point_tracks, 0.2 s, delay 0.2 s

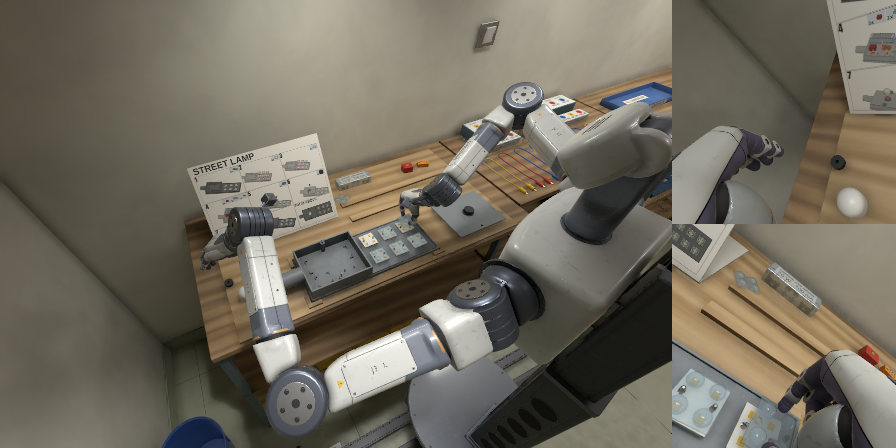R 235 -23 1090, 0 69 72, -40 -66 63, 19, tips 15 24 124, 15 69 125, 6 45 63, -11 43 56, -22 42 51. L -252 101 818, 3 69 73, 94 23 -26, 96, tips 15 12 123, 21 -106 124, 4 -106 125, -13 -107 122, -28 -104 102. Base. Camera 854, -4 -69 -72
0: (412.2, 188.4, 1.003)
1: (409.1, 219.9, 1.078)
2: (402.8, 212.4, 1.102)
3: (0.015, 0.024, 0.124)
4: (0.015, 0.069, 0.125)
5: (0.006, 0.045, 0.063)
6: (-0.011, 0.043, 0.056)
7: (-0.022, 0.042, 0.051)
10: (219.9, 231.2, 0.731)
11: (254.1, 269.6, 0.803)
12: (214.1, 257.4, 0.833)
13: (0.015, 0.012, 0.123)
14: (0.021, -0.106, 0.124)
15: (0.004, -0.106, 0.125)
16: (-0.013, -0.107, 0.122)
17: (-0.028, -0.104, 0.102)
base: (0.000, 0.000, 0.000)

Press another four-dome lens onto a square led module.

0: (411.3, 190.0, 1.004)
1: (407.0, 220.1, 1.082)
2: (403.1, 215.6, 1.097)
3: (0.016, 0.040, 0.120)
4: (0.017, 0.054, 0.121)
5: (0.007, 0.045, 0.063)
7: (-0.022, 0.042, 0.052)
10: (219.9, 231.2, 0.731)
11: (254.1, 269.6, 0.803)
12: (214.2, 257.4, 0.833)
